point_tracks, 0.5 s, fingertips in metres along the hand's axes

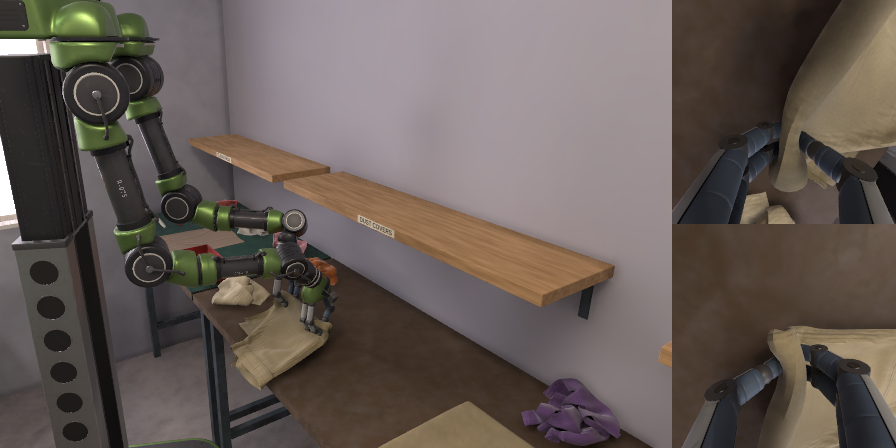R -42 284 1451, 10 94 32, -70 29 -65, 5, tips 0 -6 142, 12 16 145, -12 17 145. L -142 231 1600, 11 94 32, -61 31 -73, 3, tips 0 19 144, 12 -1 146, -12 -1 146. Base. Camera 1607, 0 -94 -33
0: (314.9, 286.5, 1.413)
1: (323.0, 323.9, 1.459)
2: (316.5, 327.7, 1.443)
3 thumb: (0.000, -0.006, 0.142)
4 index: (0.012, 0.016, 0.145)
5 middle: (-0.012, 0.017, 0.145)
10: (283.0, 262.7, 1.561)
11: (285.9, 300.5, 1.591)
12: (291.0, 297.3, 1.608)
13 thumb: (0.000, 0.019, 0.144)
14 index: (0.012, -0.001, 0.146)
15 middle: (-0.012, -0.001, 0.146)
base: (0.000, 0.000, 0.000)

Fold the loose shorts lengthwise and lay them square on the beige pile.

0: (314.5, 285.5, 1.411)
1: (322.5, 323.3, 1.456)
2: (317.3, 326.4, 1.443)
3 thumb: (0.000, 0.009, 0.133)
4 index: (0.012, 0.001, 0.140)
5 middle: (-0.012, 0.001, 0.139)
10: (282.3, 261.9, 1.559)
11: (285.9, 299.5, 1.590)
12: (290.3, 296.6, 1.605)
13 thumb: (0.000, -0.004, 0.134)
14 index: (0.012, 0.015, 0.137)
15 middle: (-0.012, 0.016, 0.136)
